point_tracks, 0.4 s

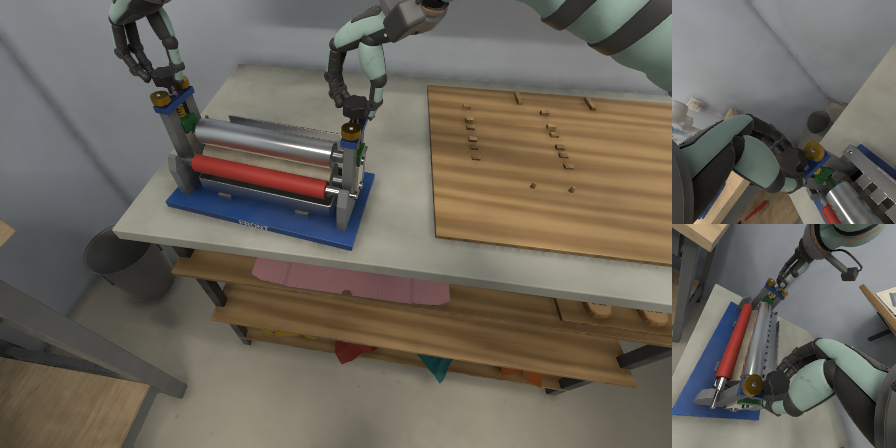R 24 -150 384, 1 64 77, -72 -53 45, 33, tips 13 16 105, 18 61 105, 3 62 105. L -245 -212 432, 1 65 76, 95 22 -20, 34, tips 13 -15 105, 17 -61 106, 4 -61 105. Base. Head 0 34. Camera 401, 0 -62 -78
0: (358.5, -16.7, 0.291)
1: (370.7, 110.3, 0.371)
2: (338.7, 95.4, 0.396)
3: (0.013, 0.016, 0.105)
4: (0.018, 0.061, 0.105)
5: (0.003, 0.062, 0.105)
10: (112.4, -39.2, 0.341)
11: (176.7, 74.1, 0.427)
12: (144.3, 69.4, 0.437)
13: (0.013, -0.015, 0.105)
14: (0.017, -0.061, 0.106)
15: (0.004, -0.061, 0.105)
base: (0.000, 0.000, 0.000)
head: (0.000, 0.601)

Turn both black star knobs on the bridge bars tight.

0: (359.3, -17.2, 0.292)
1: (361.9, 108.7, 0.374)
2: (346.6, 96.3, 0.394)
3: (0.015, 0.034, 0.101)
4: (0.017, 0.052, 0.103)
5: (0.003, 0.059, 0.104)
10: (113.7, -39.4, 0.341)
11: (168.3, 74.8, 0.425)
12: (152.3, 68.8, 0.438)
13: (0.014, -0.034, 0.100)
14: (0.017, -0.051, 0.102)
15: (0.004, -0.058, 0.104)
